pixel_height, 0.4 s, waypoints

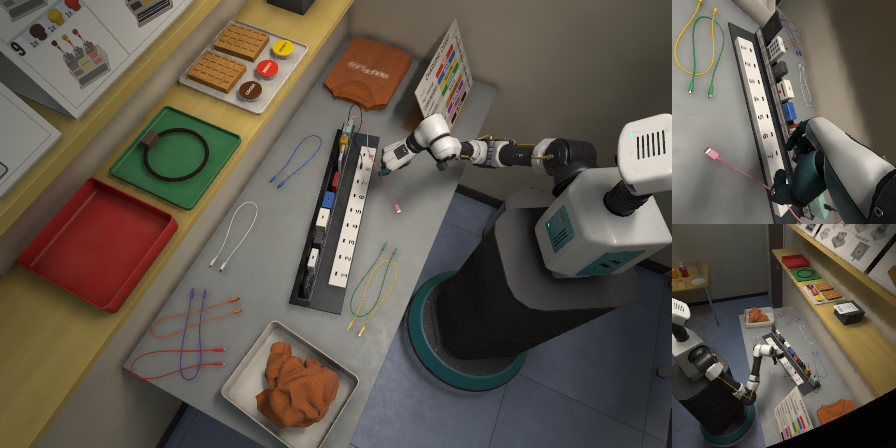R 208 1168 789, -2 96 26, -90 10 -43, 17, tips 17 23 106, 17 69 108, 6 43 74, -10 40 66, -22 39 59. Base. Camera 1352, 2 89 45, 100 -2 0

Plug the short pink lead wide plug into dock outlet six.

R395190089452490478496t500503500i500499499m500500501r500501500l500500500 B500500500
